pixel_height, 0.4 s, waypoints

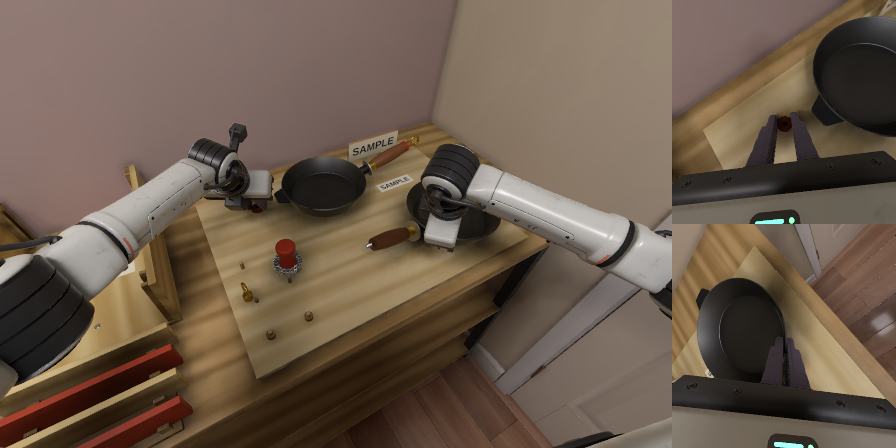R 226 501 438, 28 90 33, -33 41 -85, 5. L -186 511 556, 1 84 55, 100 0 -2, 24. Head -16 46. Camera 541, 0 72 69, 100 0 0

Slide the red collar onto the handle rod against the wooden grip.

R446239039499500500495 L255194064498491491477 E501500
